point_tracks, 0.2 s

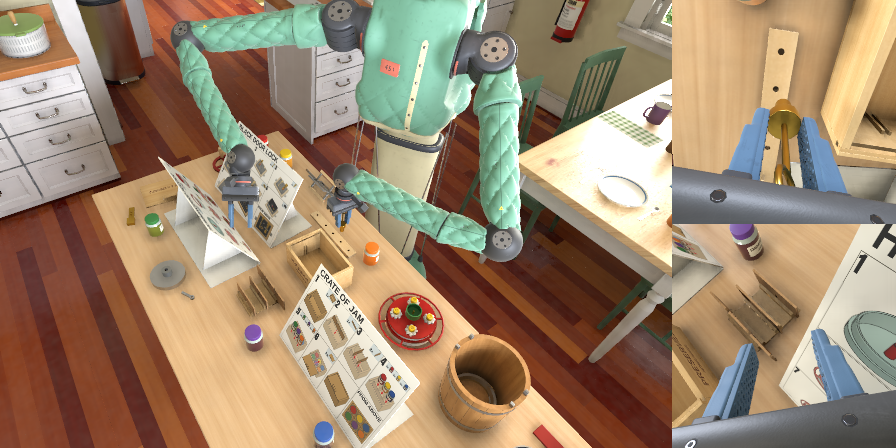R -305 -1 1427, -2 100 8, -100 -2 -4, 46. L 23 -8 1570, -5 68 73, -86 34 -38, 26. Base. Camera 2053, 5 -68 -73
0: (239.9, 185.2, 1.417)
1: (250.1, 223.0, 1.428)
2: (229.4, 222.6, 1.425)
10: (343.7, 196.2, 1.482)
11: (335.9, 223.0, 1.561)
12: (347.0, 218.6, 1.579)
base: (0.000, 0.000, 0.000)

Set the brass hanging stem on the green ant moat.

0: (239.9, 185.2, 1.417)
1: (250.1, 223.0, 1.428)
2: (229.5, 222.7, 1.425)
10: (353.3, 204.9, 1.448)
11: (348.3, 231.0, 1.531)
12: (352.6, 228.3, 1.540)
